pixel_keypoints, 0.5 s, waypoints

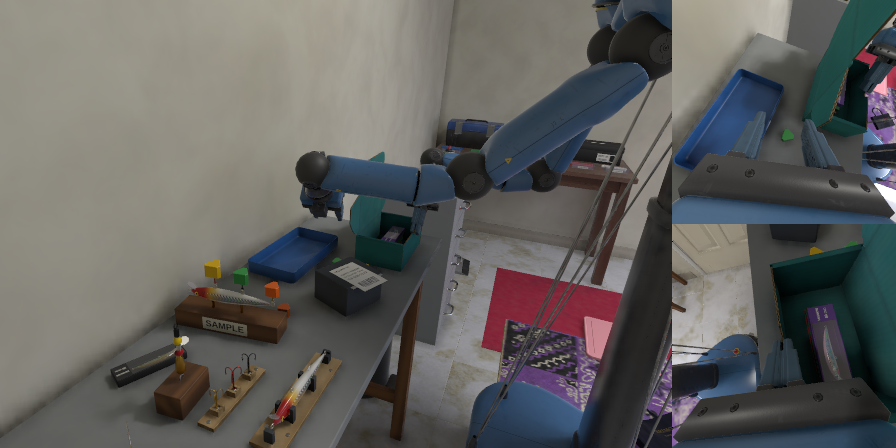R 232 17 1271, -27 94 -21, -91 -18 36, 2. L -20 -28 1116, 13 38 92, 98 11 -18, 51. Base. Camera 1402, 4 -93 -38

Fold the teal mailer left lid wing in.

R587451500580508502575507499 L502459526526489519500482527 B500500500
